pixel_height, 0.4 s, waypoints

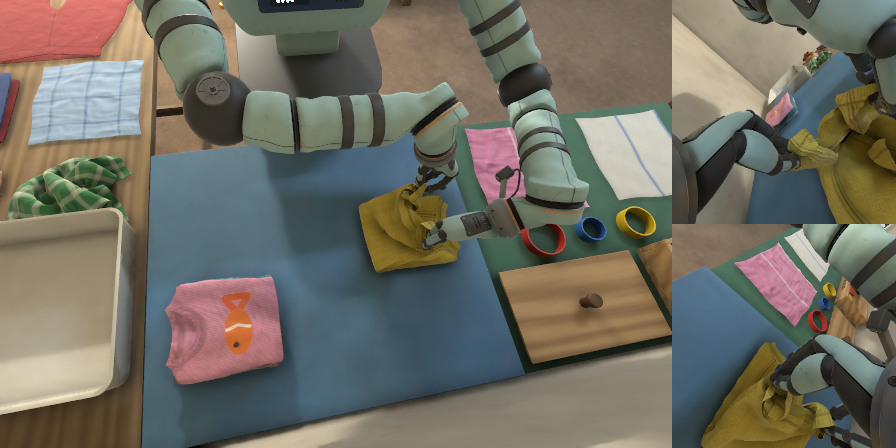R 198 564 324, -29 96 -4, 96 29 1, 0, tips 10 36 104, 18 36 103, 3 45 105. L 205 567 205, -29 96 -5, 92 29 26, 2, tips 13 -28 105, 18 -42 106, 5 -43 107. Base. Camera 681, 5 92 38, 100 -6 0

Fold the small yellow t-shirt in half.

R428187096499499503500t504517492i498494497m501493497 L437243094499501503498t502476491i498515494m498509496 B500500500
